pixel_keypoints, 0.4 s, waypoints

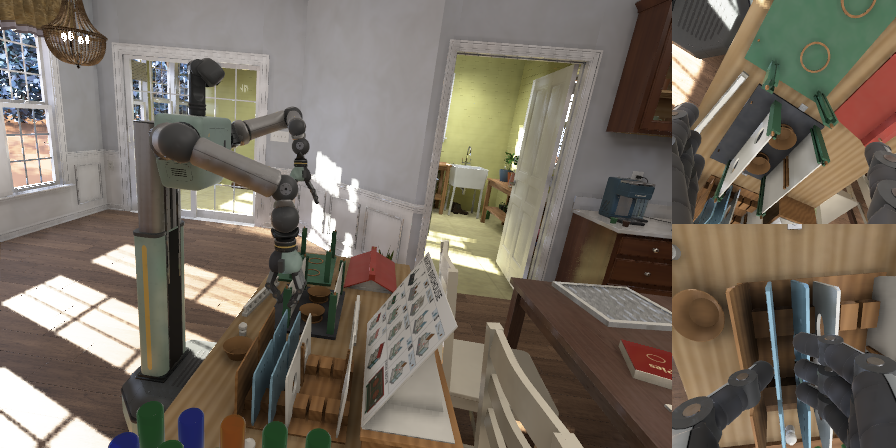R -141 210 1049, -2 97 26, 99 5 -10, 16, tips 0 -18 145, 23 16 147, 0 16 147, -23 16 147. L -155 -102 1622, -2 99 13, 91 -4 42, 126, tips 0 76 145, 23 -74 147, 0 -74 147, -23 -74 147. Base. Camera 709, 9 -96 -27

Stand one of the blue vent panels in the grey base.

R445561490438620490454622489t500500500i500500500m500500500r500500500 L464423500479464500448464500t500500500i500501500m500500500r500501500 B500500500
